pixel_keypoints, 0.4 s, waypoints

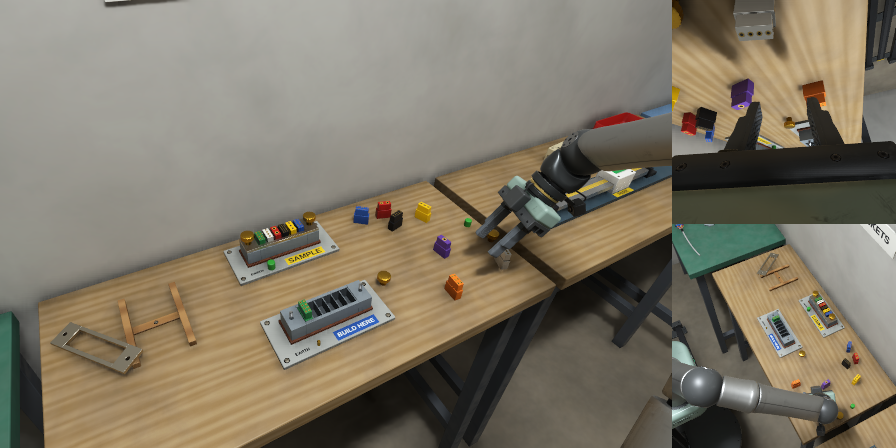R 296 32 835, -57 69 44, 17 63 -76, 47. Camera 632, 3 -77 -64

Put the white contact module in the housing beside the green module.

R727459542671505540685538542
